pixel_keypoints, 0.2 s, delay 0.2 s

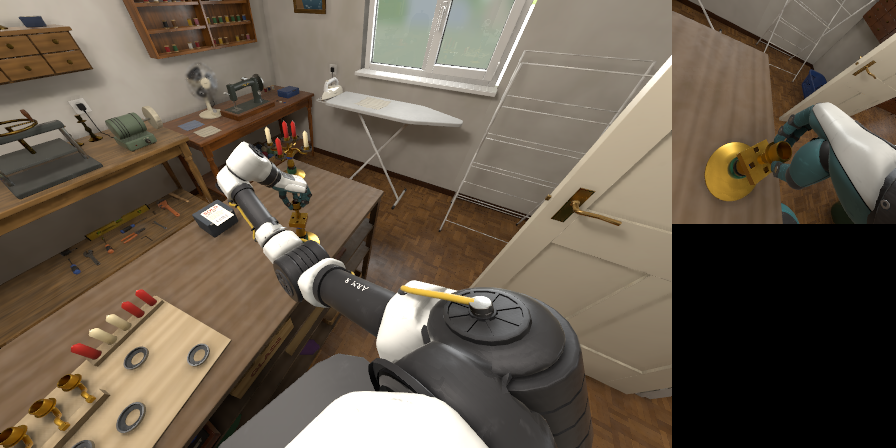R -131 -65 734, 1 70 72, 87 -35 33, 21, tips 13 28 124, 24 63 125, 6 66 126, -10 43 58, -22 41 53. Base. Head -37 46. Camera 696, 0 -70 -72

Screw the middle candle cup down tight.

R454420501456475485461461514t499496500i500504500m500504500r500500500l500500501 B500500500 E500500
